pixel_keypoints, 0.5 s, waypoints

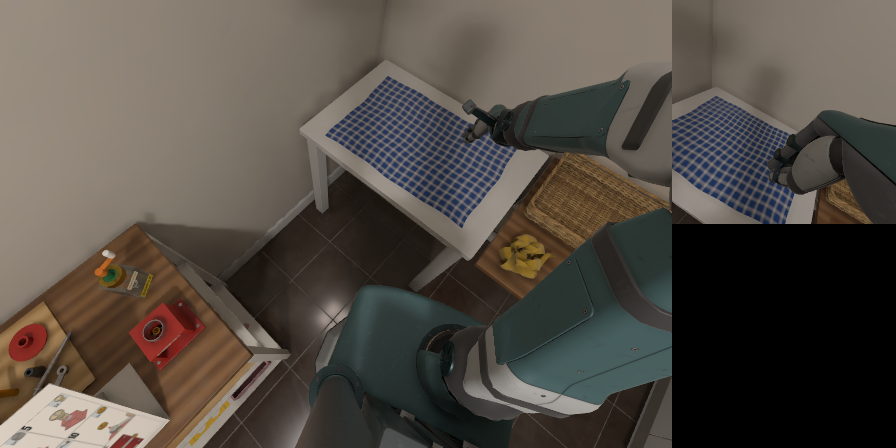R 315 -205 688, -26 18 95, 65 -69 31, 0, tips 15 41 124, 24 50 125, 6 51 125. Base. Head 24 66. Camera 1725, 0 -41 -91

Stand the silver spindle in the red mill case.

R673327498629373499633365499t500502499i499498499m500499499 B510500541
